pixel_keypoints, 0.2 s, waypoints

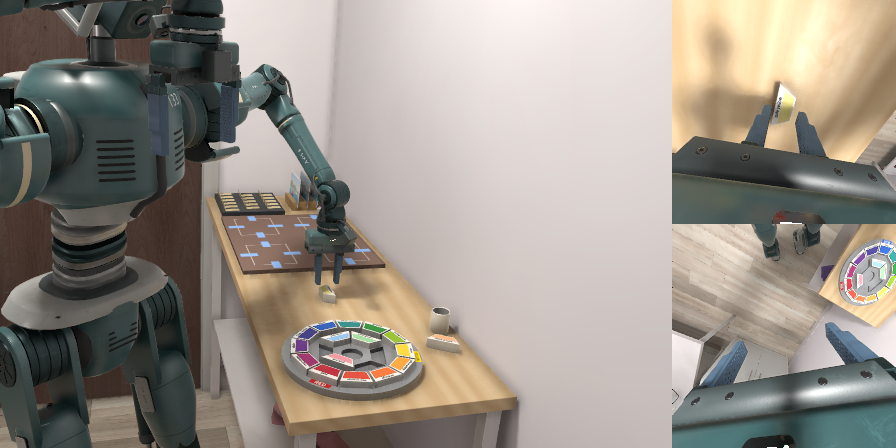R -179 -109 857, -7 95 32, 55 -23 81, 110. L -21 131 1601, -7 95 31, -95 3 -30, 35. Base. Camera 683, 7 -95 -32

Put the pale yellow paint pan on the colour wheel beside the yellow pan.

R360228500 L494512501
